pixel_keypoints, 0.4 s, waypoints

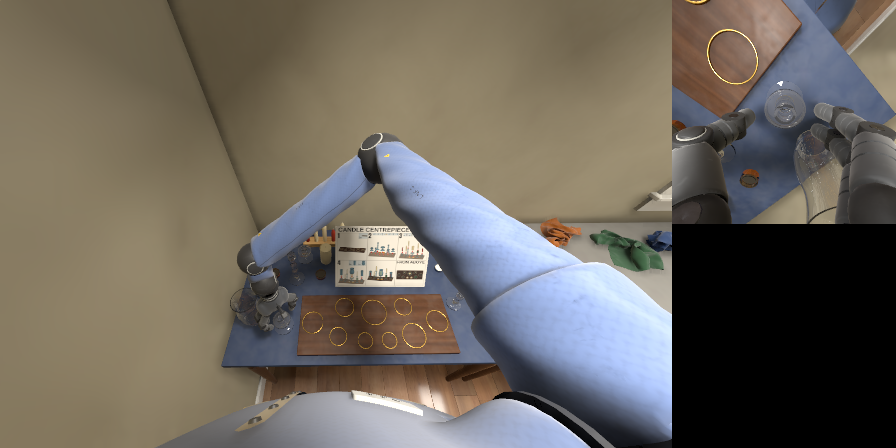R -216 351 864, 0 68 73, -78 46 -43, 77, tips 0 -50 177, 15 49 178, -15 49 178. Base. Camera 985, 0 -68 -74

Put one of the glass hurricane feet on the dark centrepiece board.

R440621538454629531436649539t500508500i500492500m500492500 B500500500
